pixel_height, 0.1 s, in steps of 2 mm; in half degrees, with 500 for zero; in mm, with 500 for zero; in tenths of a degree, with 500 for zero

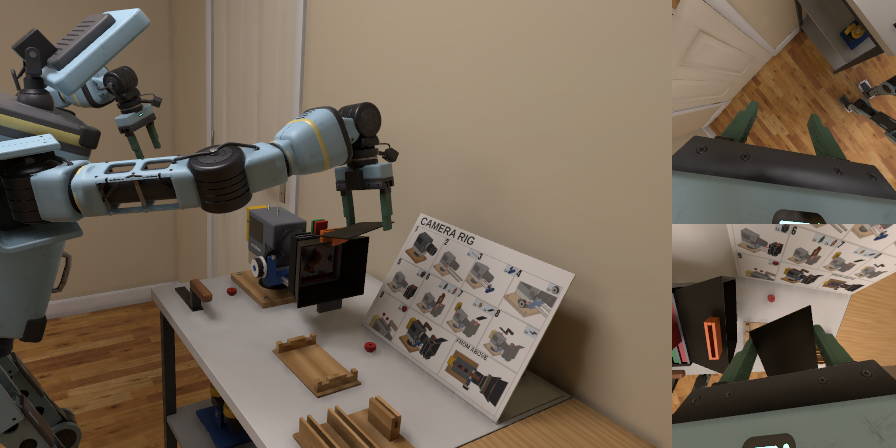R 87 326 1087, 17 97 -14, 79 -22 -57, 77. L -540 304 1645, 28 94 17, -35 27 -90, 70. Base. Camera 1474, 2 29 96, 100 -6 0

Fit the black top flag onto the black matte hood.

R365209585498518497490 L147149585 B500500500
